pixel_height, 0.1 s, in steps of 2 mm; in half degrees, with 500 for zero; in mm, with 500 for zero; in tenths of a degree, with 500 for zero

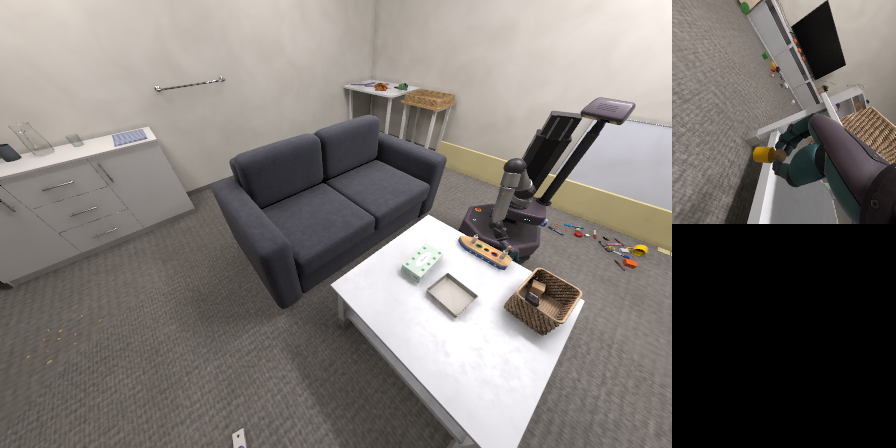R 1020 1131 868, -12 90 -42, 63 -26 -73, 13, tips 15 32 124, 24 62 126, 6 60 125, -10 43 56, -22 42 51. Base. Camera 1475, -2 67 74, 100 3 0

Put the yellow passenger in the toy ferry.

R505252203499507505487t502514496i498491497m500495498r500500500l500500500
